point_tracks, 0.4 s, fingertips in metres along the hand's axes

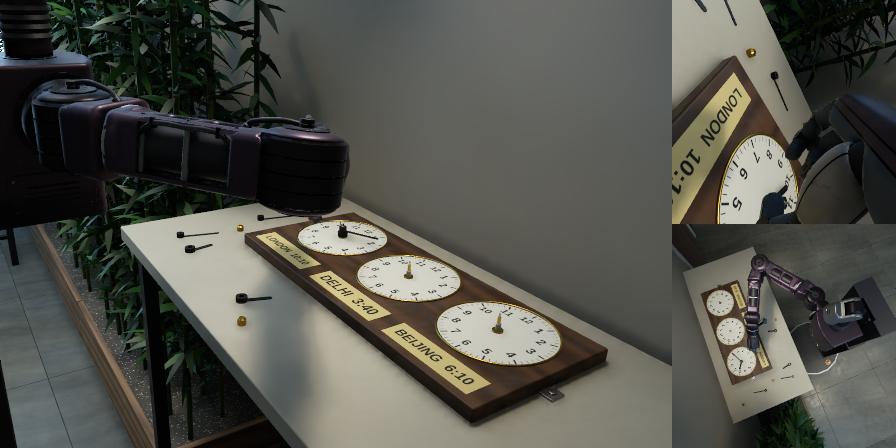R -48 -14 1080, 30 75 59, -49 -41 77, 17, tips 14 18 91, 14 60 91, 6 36 62, -8 34 55, -18 33 50. Base. Camera 474, 3 -93 -36
0: (283.8, 158.7, 1.010)
1: (312.5, 219.1, 1.066)
2: (302.8, 210.5, 1.095)
3 thumb: (0.014, 0.018, 0.091)
4 index: (0.014, 0.060, 0.091)
5 middle: (0.006, 0.036, 0.062)
6 ring: (-0.008, 0.034, 0.055)
7 little: (-0.018, 0.033, 0.050)
base: (0.000, 0.000, 0.000)

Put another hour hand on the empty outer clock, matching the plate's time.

0: (255.9, 166.6, 0.959)
1: (288.7, 228.7, 1.017)
2: (273.7, 223.2, 1.041)
4 index: (0.014, 0.060, 0.092)
5 middle: (0.006, 0.037, 0.062)
6 ring: (-0.008, 0.034, 0.054)
